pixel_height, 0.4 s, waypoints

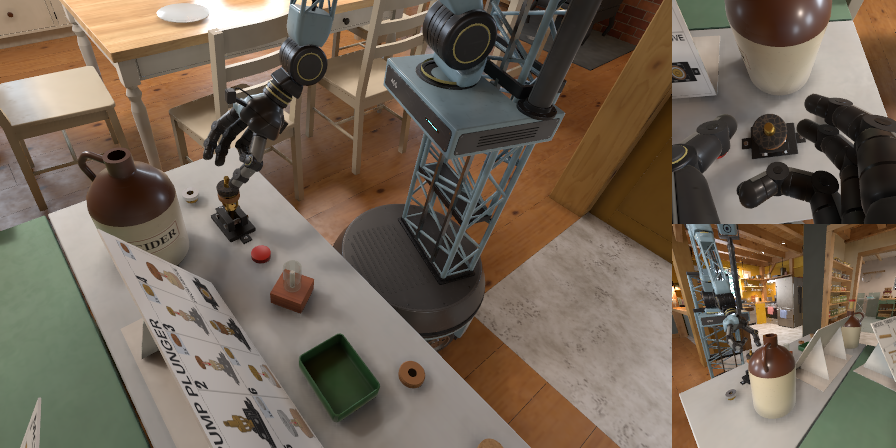R -202 594 744, -58 74 -34, -49 1 87, 66, tips 0 -65 176, 30 30 178, 0 25 178, -30 -25 119. Camera 767, 5 72 69, 100 -7 0

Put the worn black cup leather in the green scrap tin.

R226178132500500500499t500500500i500500500m500500501r500500500
